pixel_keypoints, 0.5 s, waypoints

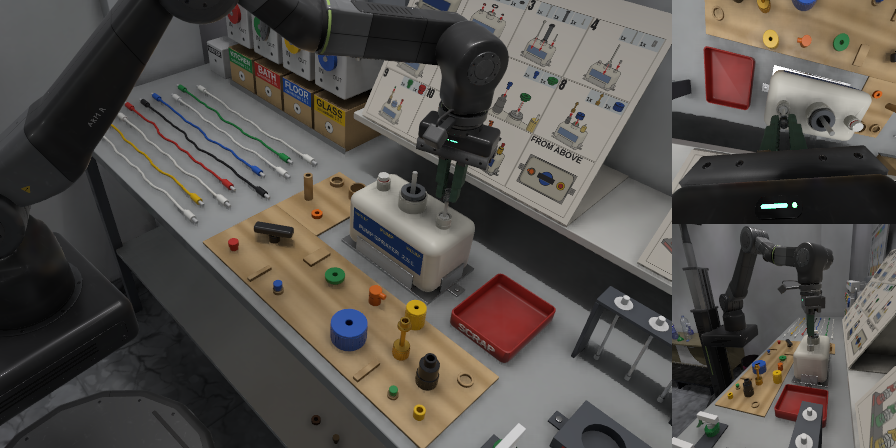R 180 -53 901, -2 76 65, -87 -33 37, 12. Base. Camera 1510, 1 -76 -65

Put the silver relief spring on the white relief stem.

R619380525616477524600469522 B500500500
